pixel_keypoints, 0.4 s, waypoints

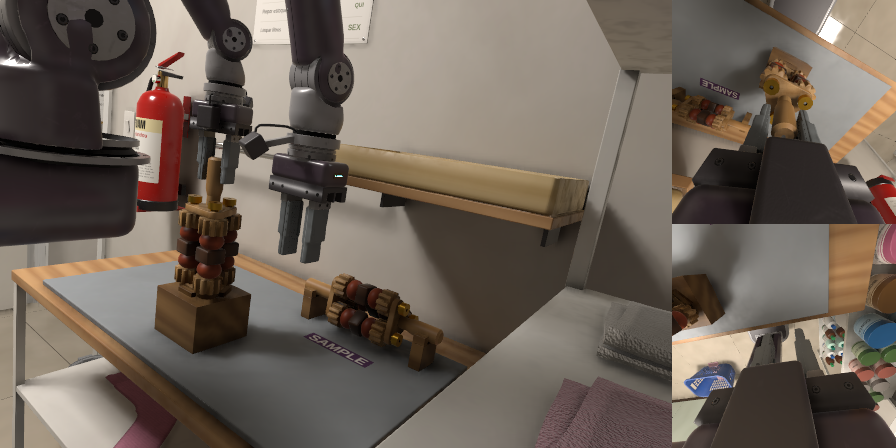R -50 34 604, -14 97 19, 77 23 -59, 31. L -210 -87 788, -15 97 18, -90 -21 37, 38. Base. Camera 405, 14 -97 -19

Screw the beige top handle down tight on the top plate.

R474404500 L386321499363422467396427531 B500500500
